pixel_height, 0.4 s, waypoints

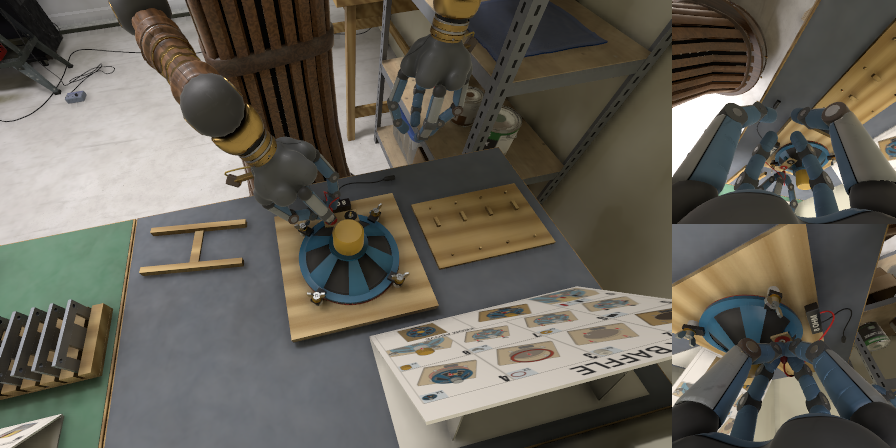R -45 521 383, 48 88 0, 72 -39 58, 4, tips 0 -6 176, 7 2 177, 2 17 178, -17 -2 177. L 157 473 565, -12 99 -11, 99 12 -2, 35, tips 0 28 179, 27 0 179, 0 -27 179, -27 0 179. Base. Camera 621, -3 83 56, 100 4 0

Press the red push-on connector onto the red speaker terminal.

R324212091500500500496t500505497i489498493m498487492r511502494 L417125148500500500501t500500500i501500500m500500500r500500500 B500500500
